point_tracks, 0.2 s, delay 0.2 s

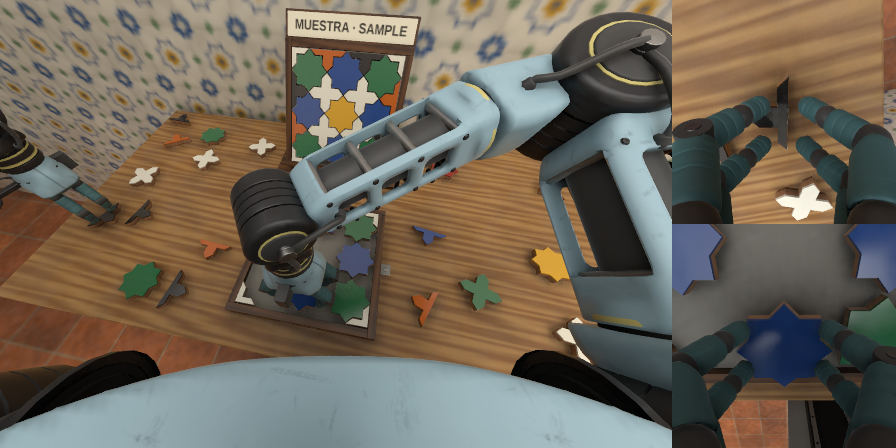R -57 112 393, 0 54 84, 98 15 -10, 50, tips 19 -33 131, 19 33 131, -19 33 131, -19 -33 131. L -537 -33 499, 0 54 84, -89 -39 25, 20, tips 19 18 131, 19 -18 131, -19 -19 131, -19 18 131. Base. Head 0 57. Camera 439, 0 -54 -84
0: (291.1, 259.8, 0.291)
1: (283.2, 283.4, 0.396)
2: (321.9, 290.6, 0.389)
3: (0.019, -0.033, 0.131)
4: (0.019, 0.033, 0.131)
5: (-0.019, 0.033, 0.131)
6: (-0.019, -0.033, 0.131)
10: (32.9, 167.8, 0.398)
11: (88.4, 204.7, 0.504)
12: (99.6, 211.5, 0.494)
13: (0.019, 0.018, 0.131)
14: (0.019, -0.018, 0.131)
15: (-0.019, -0.019, 0.131)
16: (-0.019, 0.018, 0.131)
base: (0.000, 0.000, 0.000)
head: (-0.001, 1.000)

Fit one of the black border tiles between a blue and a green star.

0: (292.7, 264.3, 0.306)
1: (288.5, 286.7, 0.410)
2: (318.1, 292.2, 0.405)
3: (0.019, -0.027, 0.130)
4: (0.019, 0.023, 0.129)
5: (-0.019, 0.023, 0.129)
6: (-0.019, -0.023, 0.129)
10: (43.3, 175.1, 0.412)
11: (96.1, 210.0, 0.517)
12: (105.4, 215.7, 0.509)
13: (0.019, 0.014, 0.131)
14: (0.019, -0.013, 0.131)
15: (-0.019, -0.014, 0.131)
16: (-0.019, 0.013, 0.131)
head: (-0.004, 1.000)
